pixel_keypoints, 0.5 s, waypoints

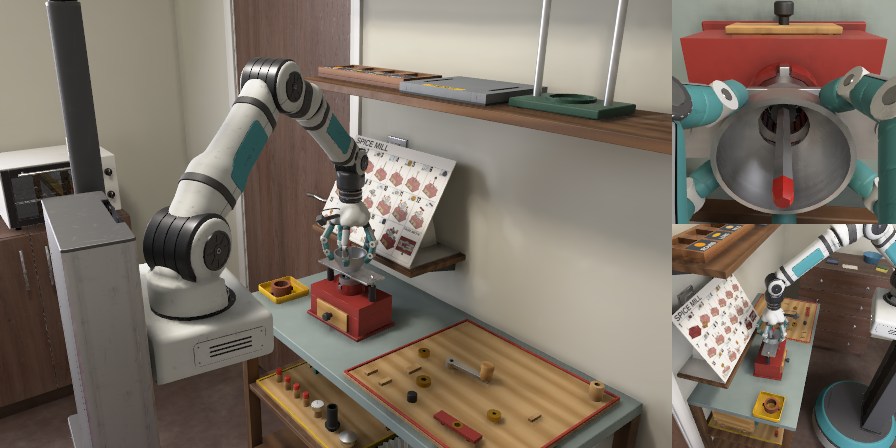R 38 80 1612, 0 94 34, 23 -33 92, 81, tips 0 -48 146, 46 -15 146, 29 39 146, -29 40 146, -47 -15 146. Camera 818, 0 -94 -34

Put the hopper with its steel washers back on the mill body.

R514488504509562506516542502m500501500r500501500l500500500
